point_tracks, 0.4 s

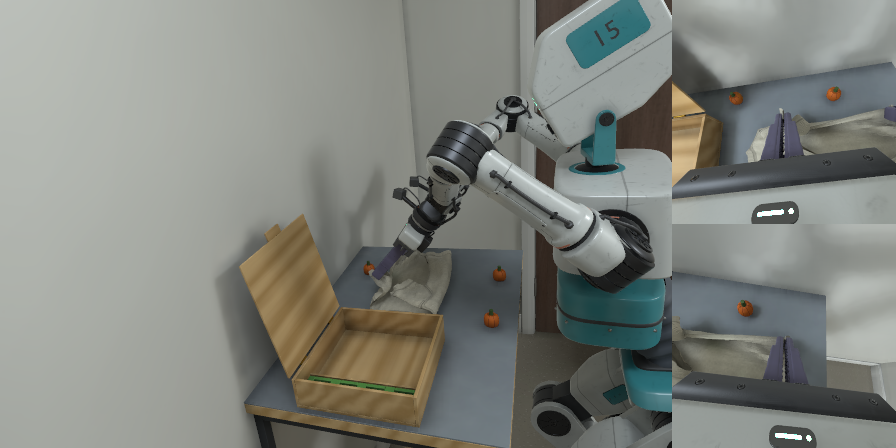R 192 72 1398, -46 74 50, 36 -36 86, 5. L 107 120 1205, -51 69 51, 36 -36 86, 4. Base. Camera 609, -14 -93 -34
0: (424.3, 217.0, 1.338)
1: (400.5, 249.7, 1.387)
2: (402.5, 246.2, 1.409)
10: (406.5, 238.7, 1.144)
11: (379.4, 269.2, 1.215)
12: (376.7, 273.4, 1.195)
base: (0.000, 0.000, 0.000)

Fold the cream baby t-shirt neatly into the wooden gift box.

0: (430.1, 220.3, 1.334)
1: (402.3, 250.3, 1.384)
2: (404.5, 246.4, 1.407)
10: (417.1, 242.5, 1.136)
11: (385.9, 270.7, 1.206)
12: (383.7, 274.3, 1.188)
